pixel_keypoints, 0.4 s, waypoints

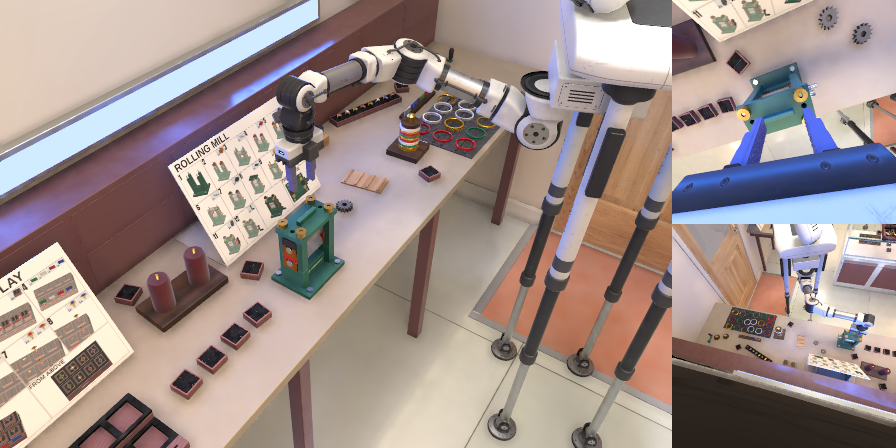R -80 -102 1384, 2 76 65, 66 -50 56, 50. Base. Camera 1110, 0 -75 -66

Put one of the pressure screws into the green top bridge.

R477324532478402527484378534 B500500500
